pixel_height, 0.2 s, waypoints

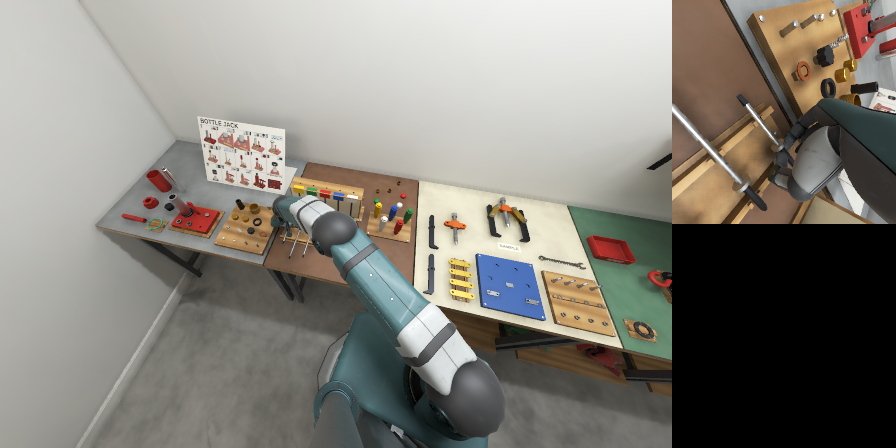R -206 845 524, 38 89 27, -92 34 18, 0, tips 18 35 106, 19 53 108, 6 44 67. Base. Head 25 58. Camera 859, 0 84 54, 100 0 0

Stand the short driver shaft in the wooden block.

R286223041502498501500t500502499i500498499m500501500 E499500
